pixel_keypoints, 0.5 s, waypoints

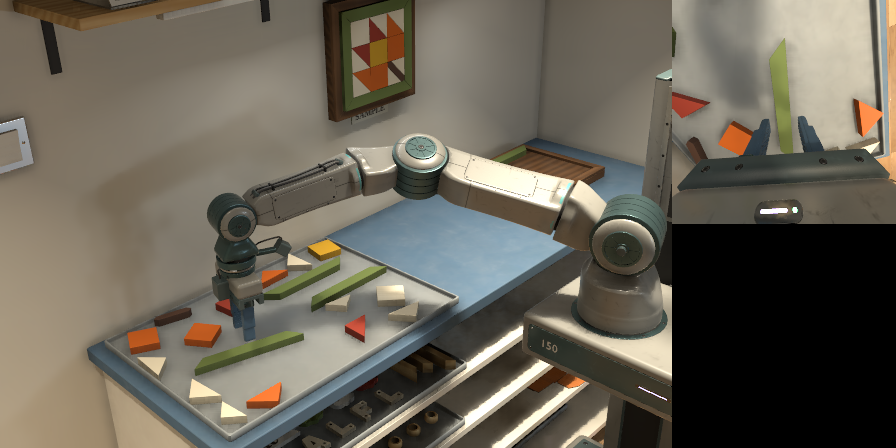R -168 188 1554, 4 89 45, 47 38 -80, 40. Base. Camera 918, -5 -90 -44

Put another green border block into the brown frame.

R404594513406666513418689513 B500500500
